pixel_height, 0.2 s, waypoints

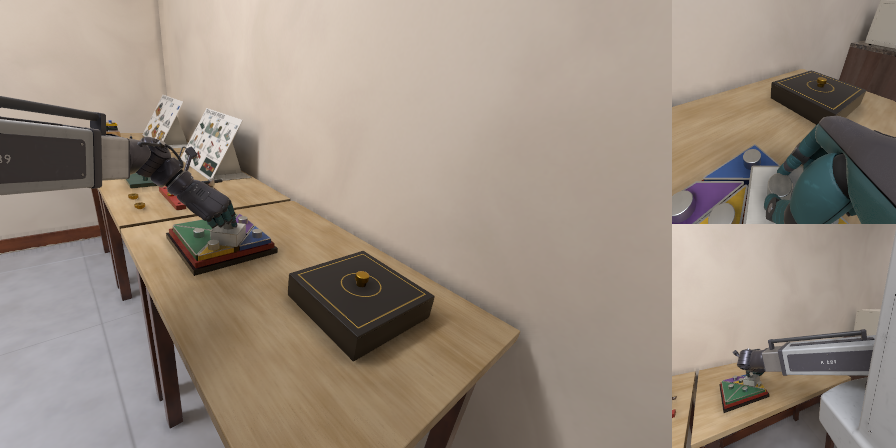R -242 353 759, 23 85 47, 90 0 -44, 4, tips 15 29 121, 15 65 123, 7 33 70, -8 28 64, -17 31 56. Base. Camera 448, 4 40 92, 99 -11 0

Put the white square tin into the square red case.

R227222091500500500496t503516495i503484496m500499501r500500499l500500501 B500500500
